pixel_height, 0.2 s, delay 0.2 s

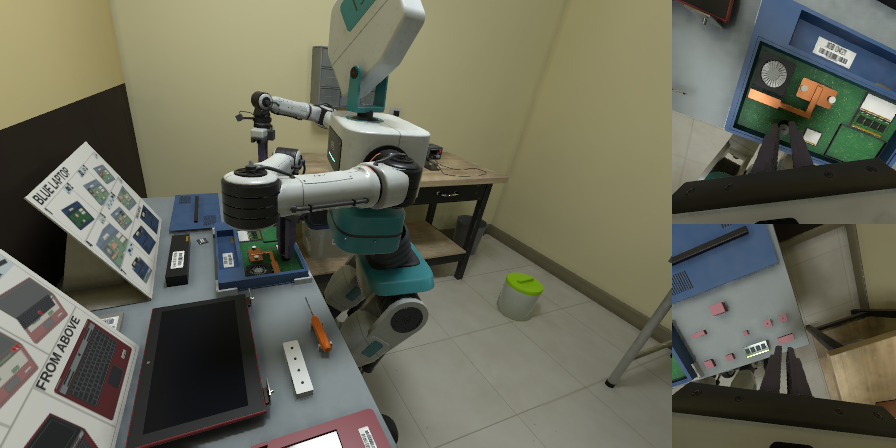R -257 393 1220, 0 100 -1, 12 0 99, 10. L -101 474 755, 0 100 0, -77 0 63, 18. Base. Camera 512, 4 45 89, 100 -9 0

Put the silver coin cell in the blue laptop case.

R262169118500500500501 L285253029500500500510 B500500500
